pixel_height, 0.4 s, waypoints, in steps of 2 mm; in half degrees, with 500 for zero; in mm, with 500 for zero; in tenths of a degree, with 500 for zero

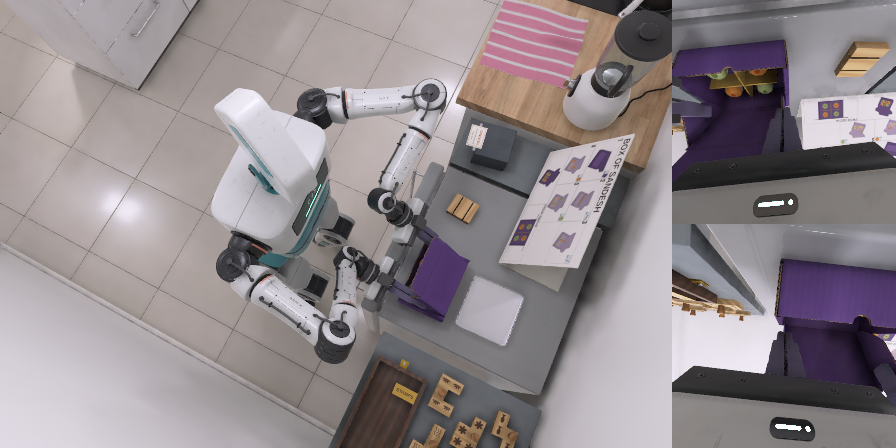R 121 1443 190, 83 33 -45, 49 -4 87, 2. L 179 1407 352, 65 69 -32, 41 3 91, 2. Base. Camera 2388, -9 95 29, 100 9 0

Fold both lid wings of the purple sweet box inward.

R420302469494499492498 L437245486496502490498 B500500500
